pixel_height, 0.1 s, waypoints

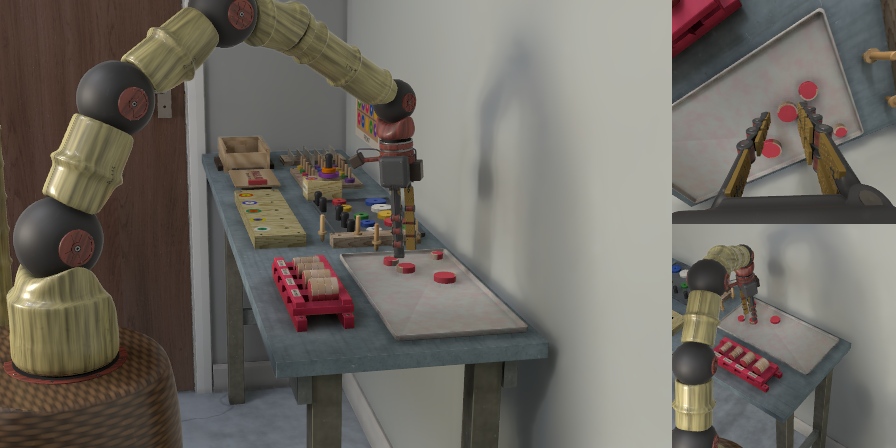R 131 539 1818, 8 100 0, 26 -2 97, 41. Base. Camera 600, 0 27 96, 100 -1 0

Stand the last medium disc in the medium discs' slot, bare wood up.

R405248049501522508500 B500500500
